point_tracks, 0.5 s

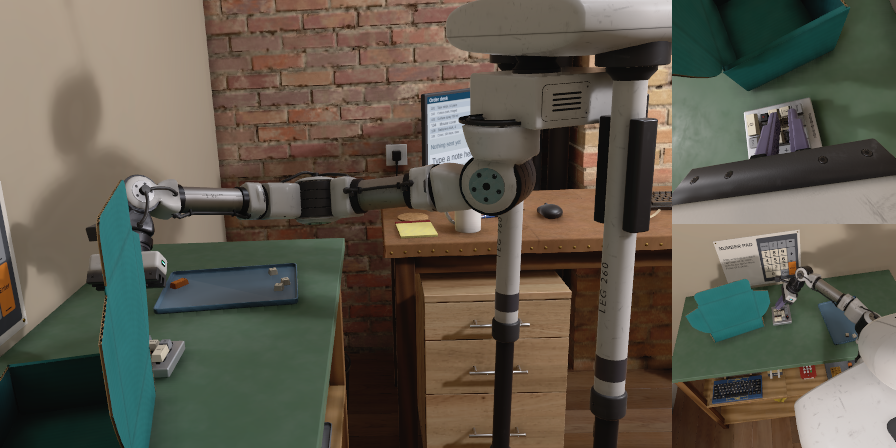R -326 164 1004, 3 92 -38, -100 6 5, 13. Base. Camera 475, -5 -96 -27
0: (128.2, 256.3, 1.050)
1: (132.0, 329.9, 1.003)
2: (110.5, 330.9, 1.005)
base: (0.000, 0.000, 0.000)

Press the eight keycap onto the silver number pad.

0: (128.4, 263.8, 1.053)
1: (128.0, 337.7, 1.006)
2: (114.9, 338.3, 1.007)
